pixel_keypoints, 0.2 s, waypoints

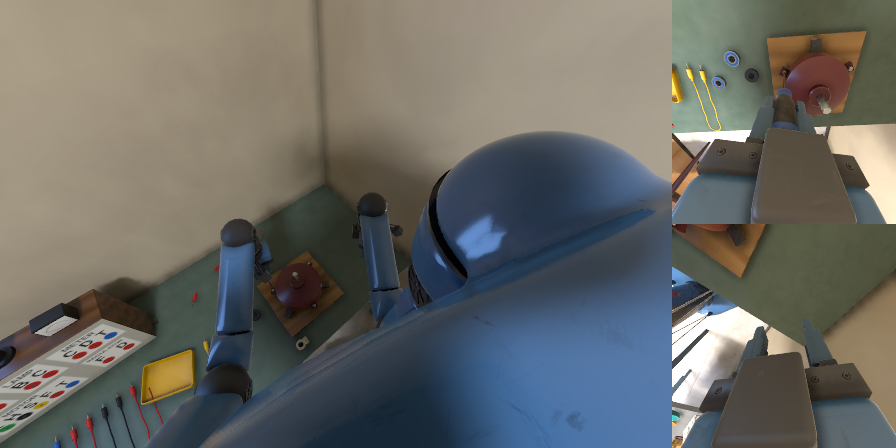R 96 78 855, 0 56 83, 4 -83 56, 52. L -229 150 783, 1 56 83, 90 -37 24, 30. Base. Camera 951, 0 -56 -83

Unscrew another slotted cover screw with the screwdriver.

R531504500 L415544500431571492419570509 B500500500
